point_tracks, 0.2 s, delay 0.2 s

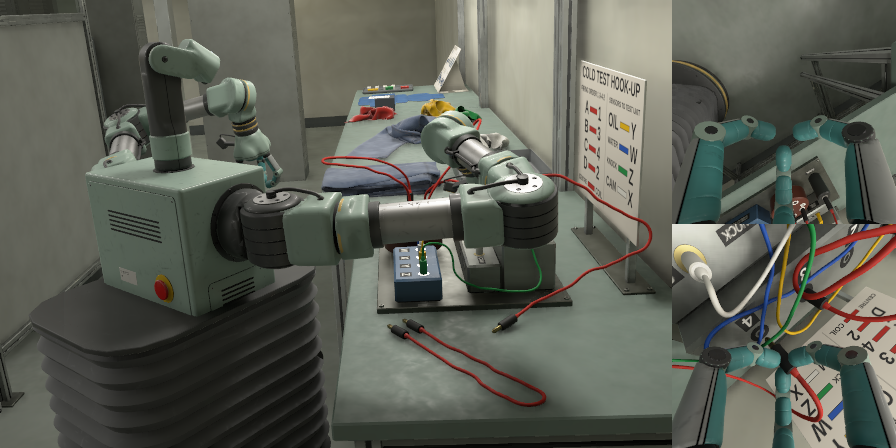R 361 -31 1366, 69 52 51, 56 -83 8, 13, tips 0 -13 131, 13 7 132, -13 6 132. L -178 -92 1735, 21 85 49, 0 -50 87, 22, tips 0 19 133, 17 -9 133, -16 -10 133. Base. Camera 561, -8 -95 -29
0: (485.3, 172.7, 1.306)
1: (517.0, 213.9, 1.365)
2: (526.0, 200.0, 1.368)
3: (0.000, -0.013, 0.131)
4: (0.013, 0.007, 0.132)
5: (-0.013, 0.006, 0.132)
10: (249.2, 141.5, 1.677)
11: (263.2, 181.7, 1.754)
12: (261.6, 189.5, 1.717)
13: (0.000, 0.019, 0.133)
14: (0.017, -0.009, 0.133)
15: (-0.016, -0.010, 0.133)
base: (0.000, 0.000, 0.000)

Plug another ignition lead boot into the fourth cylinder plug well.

0: (486.0, 178.1, 1.309)
1: (518.1, 217.7, 1.369)
2: (523.9, 209.4, 1.371)
3: (0.000, -0.014, 0.132)
4: (-0.003, 0.004, 0.120)
5: (0.003, 0.005, 0.122)
10: (249.2, 141.5, 1.676)
11: (263.2, 181.6, 1.754)
12: (261.7, 189.6, 1.717)
15: (-0.017, -0.010, 0.133)
